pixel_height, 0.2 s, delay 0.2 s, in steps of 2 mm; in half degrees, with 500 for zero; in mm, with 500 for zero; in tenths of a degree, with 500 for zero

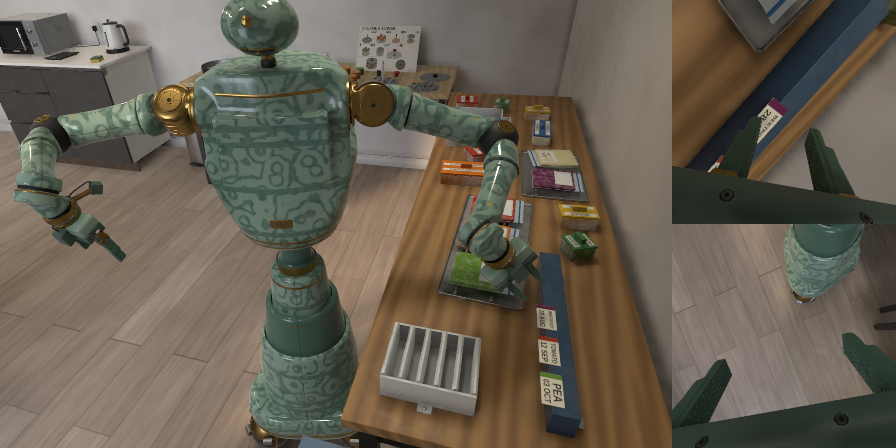R -581 608 855, 16 94 31, 89 0 -46, 110. L 400 714 782, 64 77 6, 72 -63 28, 44. Base. Camera 1702, -3 55 83, 100 6 0

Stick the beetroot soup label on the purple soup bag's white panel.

R101248547 L523289492511548491500
